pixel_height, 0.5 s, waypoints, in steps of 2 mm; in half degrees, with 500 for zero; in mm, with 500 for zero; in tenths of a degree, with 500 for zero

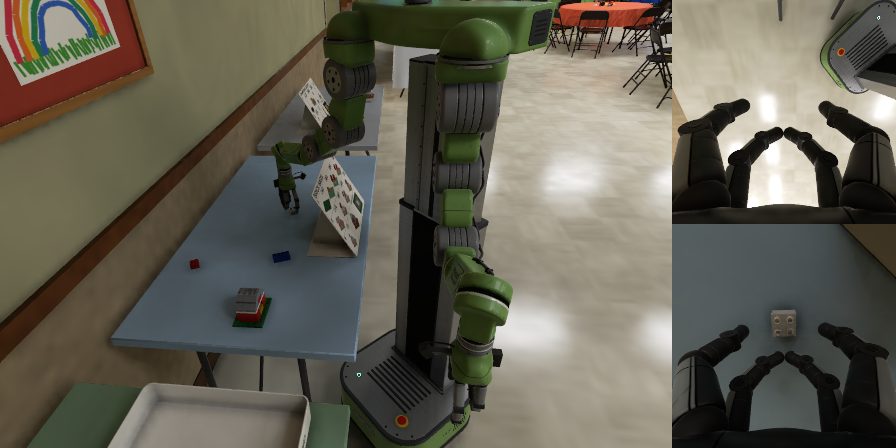R -257 873 1526, -1 100 0, 44 0 -90, 77, tips 18 -46 147, 18 46 147, -18 8 147, -18 -8 146. L 204 703 462, 0 100 0, 18 0 98, 76, tips 18 46 147, 18 -46 146, -18 -8 147, -18 8 147. Base. Camera 1680, -3 54 84, 100 6 0

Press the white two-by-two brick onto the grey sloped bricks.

R288207397500500500490t500505500i500496500m500496500r500504500 L462395488t500500500i500500501m500500500r500500500 B500500500
